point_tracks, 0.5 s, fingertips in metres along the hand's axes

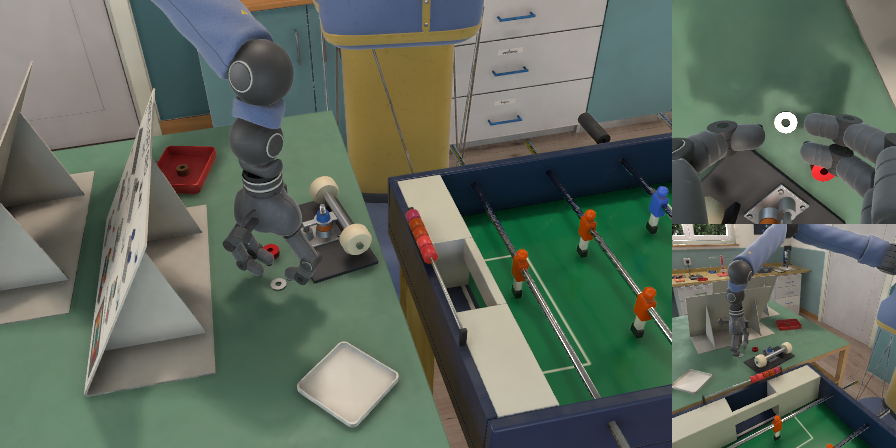R -98 81 1144, 6 77 64, -88 -26 40, 34, tips 0 -29 158, 15 28 160, -15 27 160. Base. Camera 1576, -6 -77 -64
0: (267.6, 215.8, 1.068)
1: (290.3, 276.4, 1.133)
2: (262.9, 267.1, 1.155)
3 thumb: (0.000, -0.029, 0.158)
4 index: (0.015, 0.028, 0.160)
5 middle: (-0.015, 0.027, 0.160)
base: (0.000, 0.000, 0.000)

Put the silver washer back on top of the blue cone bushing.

0: (269.0, 228.6, 1.084)
1: (291.5, 287.7, 1.149)
2: (264.1, 278.2, 1.171)
4 index: (0.015, 0.027, 0.160)
5 middle: (-0.015, 0.028, 0.160)
